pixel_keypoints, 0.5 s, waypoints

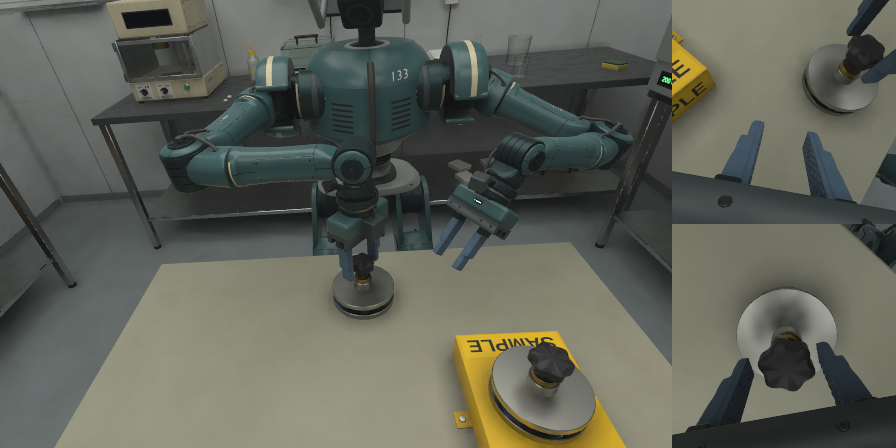R 46 73 701, 8 83 56, 67 -46 58, 62. L 205 57 680, -50 84 22, -48 -48 74, 39. Base. Camera 552, -8 -82 -57

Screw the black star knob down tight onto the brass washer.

R522475501511575498536540504 L651461500 B500500500
